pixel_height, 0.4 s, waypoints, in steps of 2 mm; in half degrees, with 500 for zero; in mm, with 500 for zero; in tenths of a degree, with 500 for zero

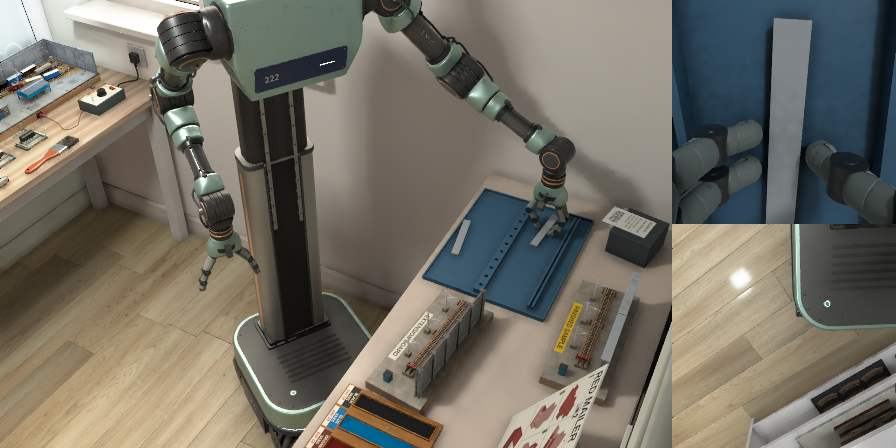R -336 1370 1448, 0 100 0, 89 0 47, 126, tips 0 -75 146, 12 74 147, -12 74 147. L 513 1333 1566, 1 100 -1, -81 1 58, 25, tips 0 21 145, 12 -20 146, -12 -20 146. Base. Camera 2139, -3 64 77, 100 4 0

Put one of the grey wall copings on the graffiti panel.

R228275385500500500500 L544227400500500500499t500500500i500500500m500500500 B500500500
